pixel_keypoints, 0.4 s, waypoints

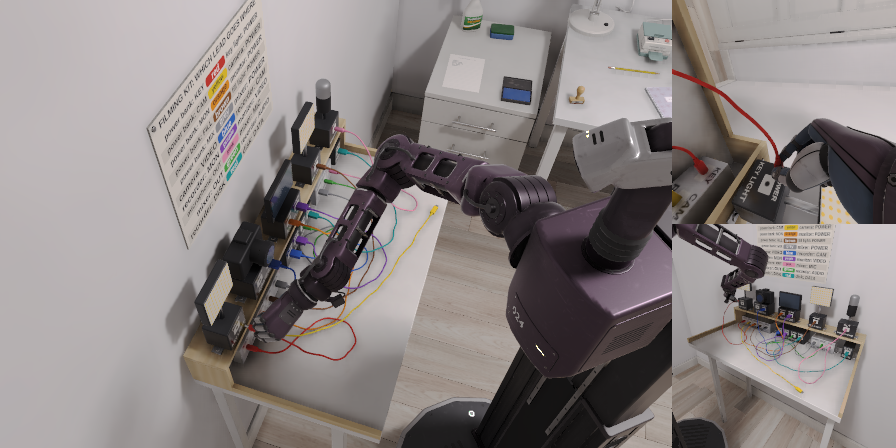R -155 215 1217, -69 25 68, -32 74 -59, 0, tips 12 33 104, 14 52 106, 6 37 57, -8 34 51, -16 30 48. Base. Camera 2048, 0 -62 -78

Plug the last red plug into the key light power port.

R461641503425648503421660503t503518492i502484494m500500501r500500500l500500500 B500500500
